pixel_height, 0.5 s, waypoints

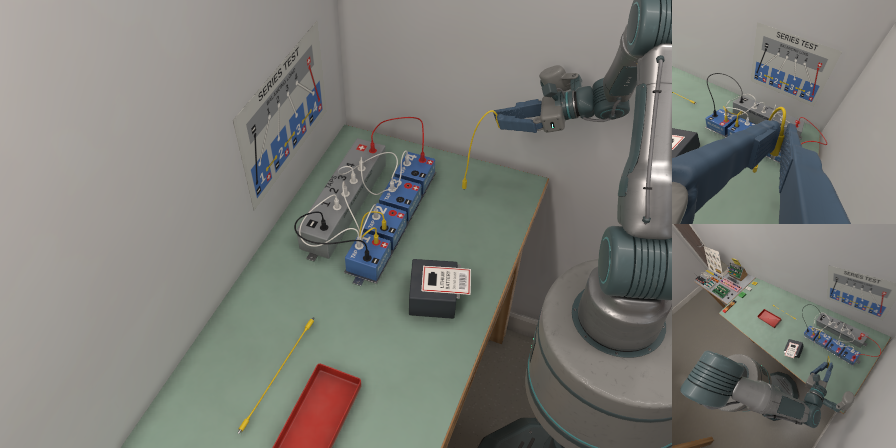R 311 1116 1298, -91 34 22, 24 0 97, 7. Camera 1447, -5 75 66, 100 7 0

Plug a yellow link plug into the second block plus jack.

R492151221500500500498
